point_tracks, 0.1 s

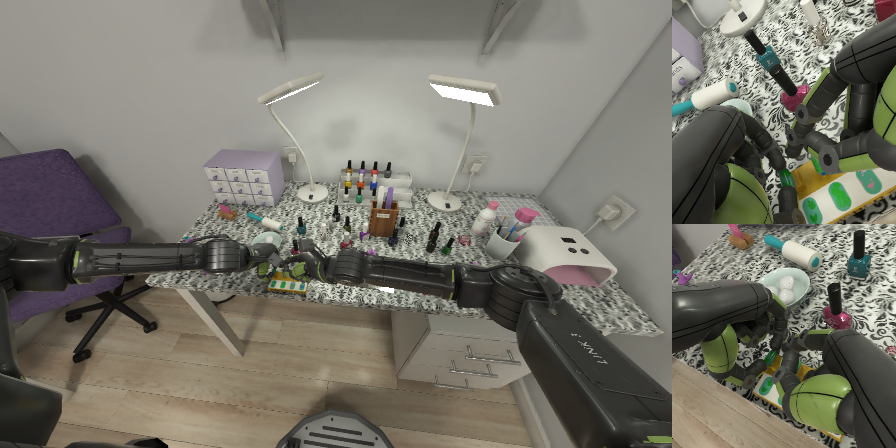R -137 159 604, -72 65 24, -17 -50 85, 0, tips 33 78 95, 29 110 122, 5 40 64, -10 37 59, -22 37 55. L -183 141 655, 9 74 66, -14 67 -73, 8, tips 18 -30 106, 18 -62 108, 7 -44 65, -10 -41 58, -22 -41 52. Base. Head 7 42. Camera 1328, 0 -74 -68
0: (314.9, 254.3, 0.575)
1: (283.9, 284.6, 0.595)
2: (284.1, 279.3, 0.612)
3: (0.033, 0.078, 0.095)
4: (0.029, 0.110, 0.122)
5: (0.005, 0.040, 0.064)
6: (-0.010, 0.037, 0.059)
7: (-0.022, 0.037, 0.055)
10: (259.7, 243.1, 0.576)
11: (270.9, 275.1, 0.645)
12: (274.2, 267.4, 0.665)
13: (0.018, -0.030, 0.106)
14: (0.018, -0.062, 0.108)
15: (0.007, -0.044, 0.065)
16: (-0.010, -0.041, 0.058)
17: (-0.022, -0.041, 0.052)
base: (0.000, 0.000, 0.000)
head: (0.120, 0.739)

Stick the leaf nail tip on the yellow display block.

0: (315.2, 254.3, 0.575)
1: (284.2, 284.6, 0.596)
2: (284.4, 279.3, 0.613)
10: (260.5, 242.9, 0.576)
11: (272.1, 273.8, 0.649)
12: (274.4, 268.2, 0.663)
13: (0.018, -0.033, 0.105)
14: (0.018, -0.058, 0.106)
head: (0.118, 0.738)
